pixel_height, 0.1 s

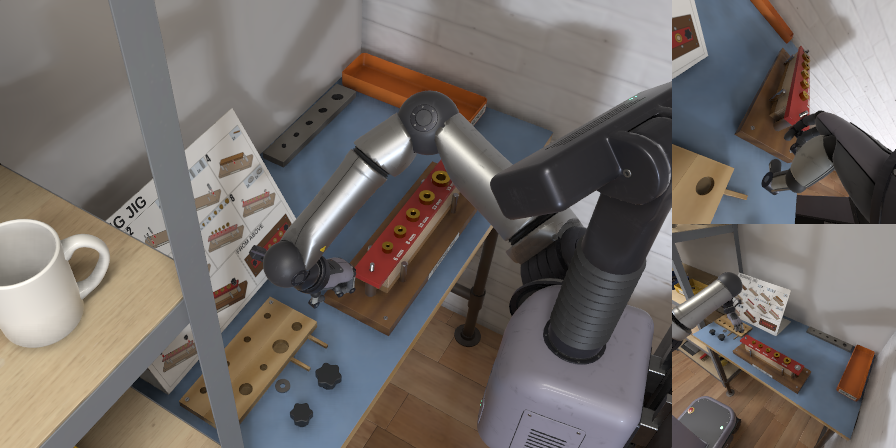R -4 1026 764, 1 100 1, 77 -1 64, 20, tips 13 17 90, 14 62 91, 5 36 62, -8 34 55. Base. Camera 1113, 0 74 67, 100 0 0

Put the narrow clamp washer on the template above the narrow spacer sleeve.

R310330061499494501501t500500500i500499500m500500500r500500500
